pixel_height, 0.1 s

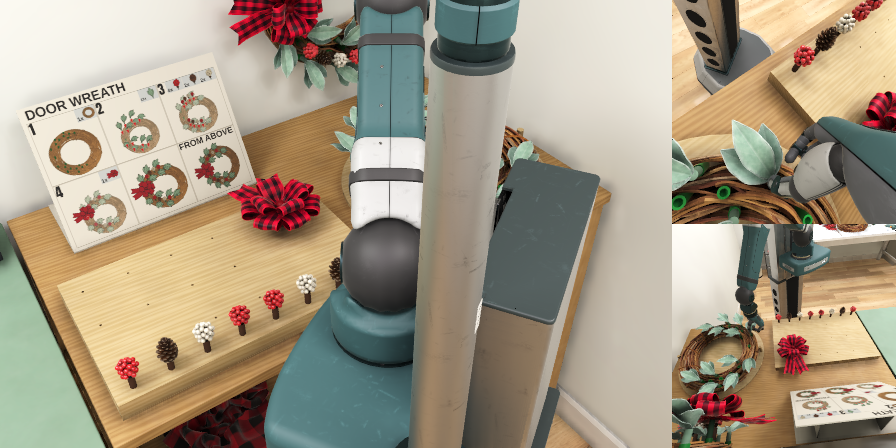R 111 877 1155, 47 80 37, -63 60 -49, 1, tips 16 41 124, 17 70 107, 6 43 74. Base. Camera 940, -2 64 77, 100 3 0

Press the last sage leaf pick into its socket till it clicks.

R405192058500501500501t500500500i500500500m499500501 B500500500
